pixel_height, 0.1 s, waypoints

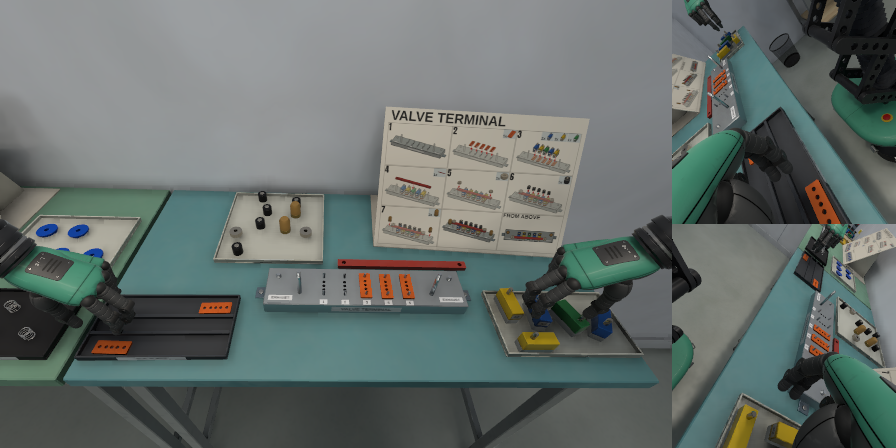R 372 423 275, 1 100 0, -100 1 7, 68, tips 15 5 124, 24 89 126, 6 89 125, -10 40 66, -21 39 60. L -350 464 260, 0 100 0, -100 0 2, 52, tips 15 -14 124, 24 -80 126, 6 -80 126, -10 -40 66, -21 -39 60. Base. Camera 535, 3 68 73, 100 -4 0

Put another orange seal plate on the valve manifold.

R562309112500500500501t500500500i500500500m500500500r500499500l501500500 L103336040499501500499t500500500m500500500r500500500l500500500 B500500500
